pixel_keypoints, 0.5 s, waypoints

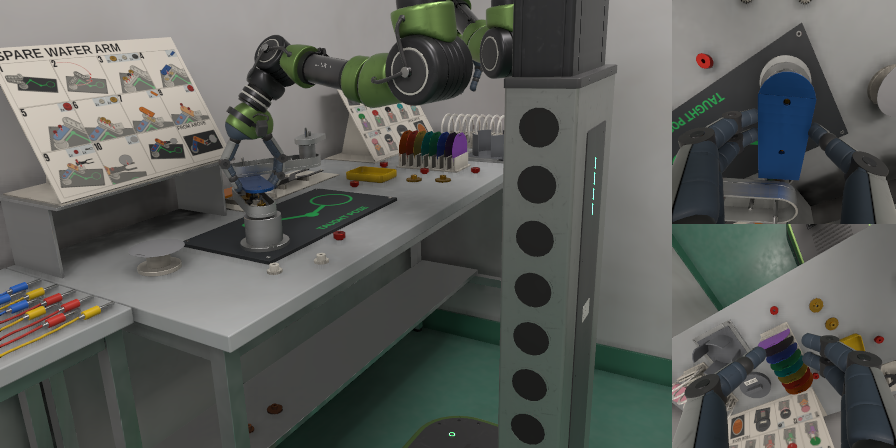R 340 -362 1653, 6 95 30, -83 22 -52, 39, tips 0 -29 145, 12 28 146, -12 28 147. L -157 -82 1227, 6 95 30, -94 16 -31, 51, tips 0 34 146, 12 -34 146, -12 -34 147. Base. Camera 403, -6 -95 -30

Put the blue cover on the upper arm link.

R627223500636292501618296499t500500500i500500500m500500500 L414351503406446503434440500t500490498i500509498m500509498 B500500500
